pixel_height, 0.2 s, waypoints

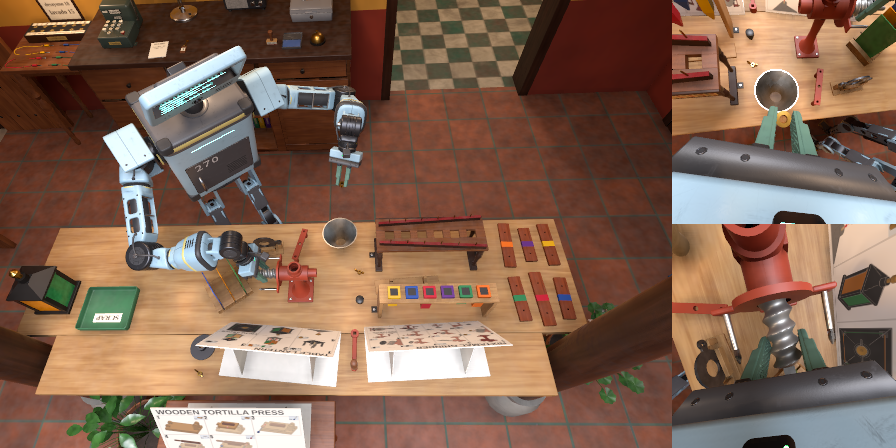R -323 1285 571, 33 94 -8, -1 -8 -100, 38. L -37 1162 875, -18 82 -55, -95 0 31, 19. Base. Camera 1454, -4 86 51, 100 5 0

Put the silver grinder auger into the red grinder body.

R266272171501499499490 L341181291500498501481 B500500500
